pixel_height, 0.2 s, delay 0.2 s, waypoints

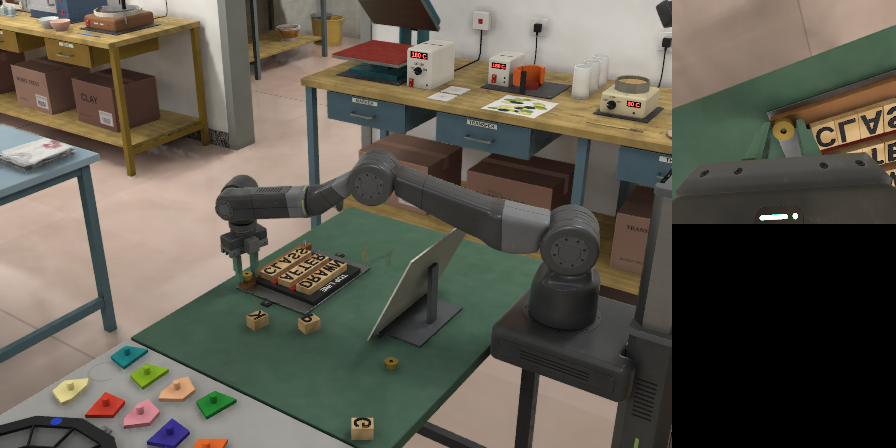R -249 982 1759, 0 100 0, 77 0 63, 35. Base. Camera 1024, -1 43 90, 100 2 0

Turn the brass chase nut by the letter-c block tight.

R246273042500390500500 B500500500
